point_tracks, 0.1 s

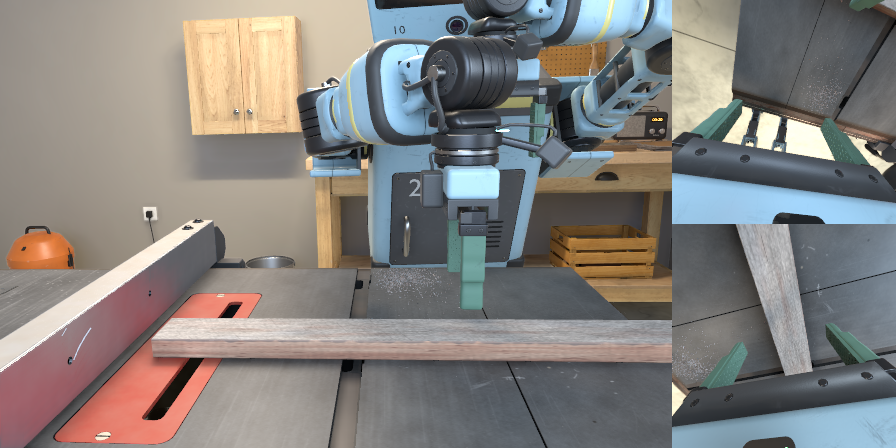R 135 56 592, 2 98 21, -9 21 -97, 110. L 219 -105 789, 3 98 22, -100 3 1, 110. Camera 1237, -3 -98 -22
0: (465.0, 162.8, 0.566)
1: (455.1, 259.2, 0.655)
2: (470.9, 297.3, 0.529)
10: (492.8, 60.5, 0.763)
11: (444.1, 150.3, 0.790)
12: (536.5, 147.4, 0.788)

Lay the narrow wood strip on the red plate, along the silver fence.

0: (470.6, 177.2, 0.563)
1: (458.7, 272.3, 0.652)
2: (477.3, 313.6, 0.525)
10: (493.0, 60.5, 0.763)
11: (444.2, 150.3, 0.790)
12: (536.6, 147.5, 0.788)
